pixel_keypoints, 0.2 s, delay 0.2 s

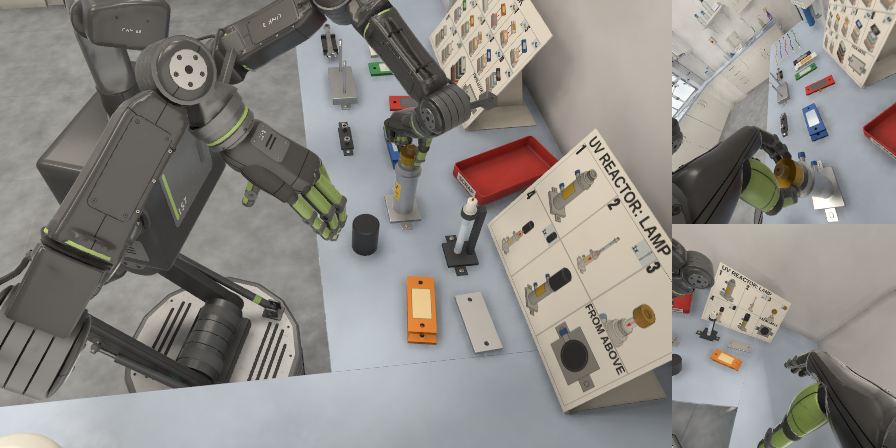R -55 -20 682, 0 62 78, 97 20 -16, 96, tips 15 -12 123, 21 106 124, 4 106 125, -13 107 122, -28 104 102. L 151 -144 1088, 0 62 78, 38 72 -58, 34, tips 16 -21 124, 23 -70 125, 6 -70 125, -10 -42 56, -22 -42 51. Base. Camera 937, 0 -62 -78

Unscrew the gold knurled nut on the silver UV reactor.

R449369500413462500500488500 L580322500578408497568378503t500506500i500494500m500494500r500500500l501500500 B500500500
